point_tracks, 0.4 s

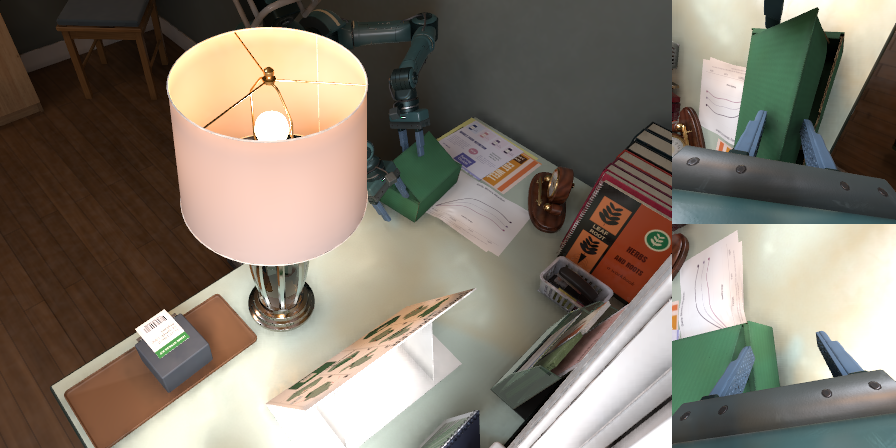R 165 -52 1466, 51 67 55, -59 73 -34, 80. L 226 -213 1549, 18 92 36, -69 -14 71, 44. Base. Camera 1136, 5 -66 -75
0: (374.4, 173.3, 1.400)
1: (404.5, 191.5, 1.483)
2: (384.3, 217.6, 1.449)
10: (406.9, 109.7, 1.506)
11: (403.6, 149.9, 1.572)
12: (421.1, 150.9, 1.526)
base: (0.000, 0.000, 0.000)

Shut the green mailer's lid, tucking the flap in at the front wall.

0: (374.6, 174.4, 1.405)
1: (403.8, 193.3, 1.489)
2: (383.7, 218.7, 1.453)
10: (402.8, 112.9, 1.525)
11: (403.0, 153.4, 1.583)
12: (418.6, 152.9, 1.538)
